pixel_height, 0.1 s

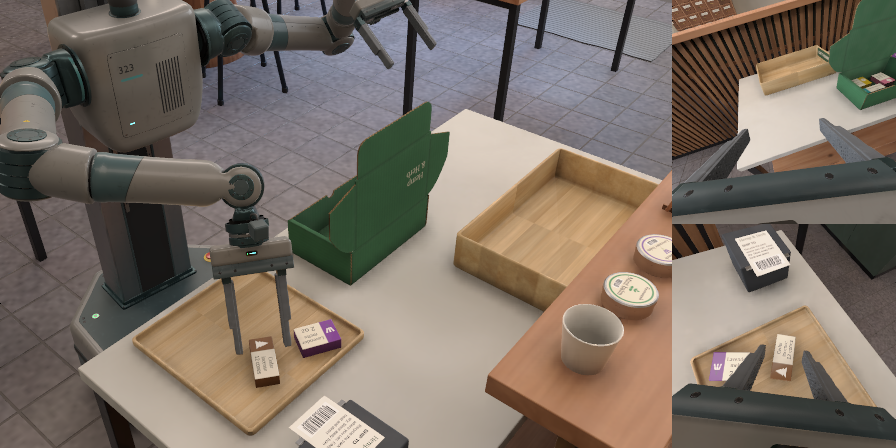R -124 869 822, 11 86 -50, -98 0 -22, 67. L 173 719 1618, 54 57 -61, -78 7 -62, 128. Base. Camera 927, 0 61 80, 100 1 0

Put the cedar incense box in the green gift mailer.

R263355029 L409052208500500500500 B500500500
